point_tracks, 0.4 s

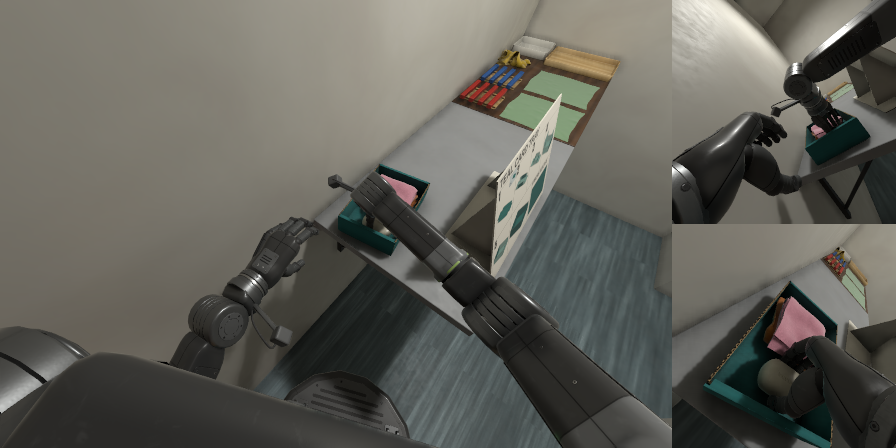R 109 -4 757, -3 65 76, 52 -64 57, 50, tips 15 14 125, 21 79 126, 4 79 126, -12 78 122, -27 82 109. L -64 51 588, 37 -7 92, -36 91 21, 62, tips 15 -8 125, 21 -86 126, 4 -86 125, -13 -86 122, -27 -88 109. Base. Head 14 52. Camera 1430, 0 -61 -80
0: (381.4, 189.3, 0.666)
1: (368.7, 229.6, 0.738)
2: (379.7, 213.6, 0.777)
3: (0.015, 0.014, 0.125)
4: (0.021, 0.079, 0.126)
5: (0.004, 0.079, 0.126)
6: (-0.012, 0.078, 0.122)
7: (-0.027, 0.082, 0.109)
10: (272.7, 256.7, 0.477)
11: (299.0, 263.3, 0.597)
12: (311.7, 229.2, 0.580)
13: (0.015, -0.008, 0.125)
14: (0.021, -0.086, 0.126)
15: (0.004, -0.086, 0.125)
16: (-0.013, -0.086, 0.122)
17: (-0.027, -0.088, 0.109)
base: (0.000, 0.000, 0.000)
head: (0.245, 0.909)

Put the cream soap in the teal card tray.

0: (380.8, 190.7, 0.670)
1: (369.5, 228.9, 0.746)
2: (378.2, 216.4, 0.777)
3: (0.016, 0.027, 0.123)
4: (0.021, 0.072, 0.125)
5: (0.004, 0.074, 0.125)
6: (-0.012, 0.077, 0.122)
10: (272.7, 256.8, 0.477)
11: (299.0, 263.2, 0.597)
12: (311.7, 229.3, 0.580)
